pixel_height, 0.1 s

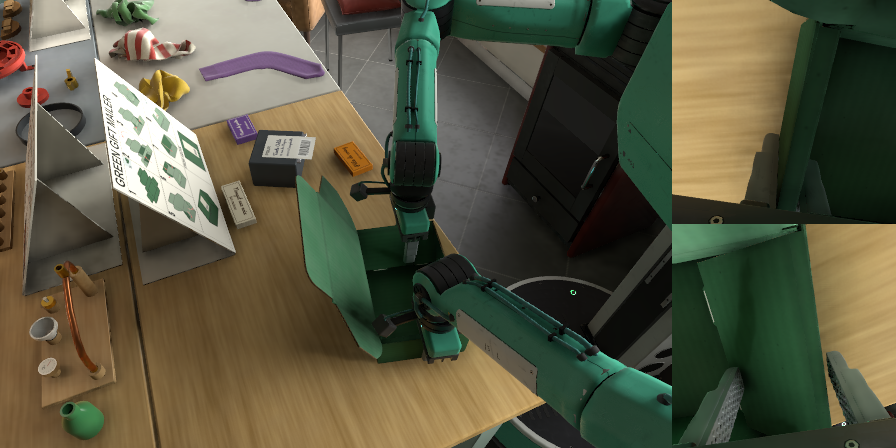R 112 742 570, 1 100 0, -13 0 99, 65. L 134 775 358, -1 100 0, -13 0 99, 9. Base. Camera 798, -2 77 64, 100 3 0

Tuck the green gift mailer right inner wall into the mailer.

R404241052501500500499 L427349023500500500497 B500500500
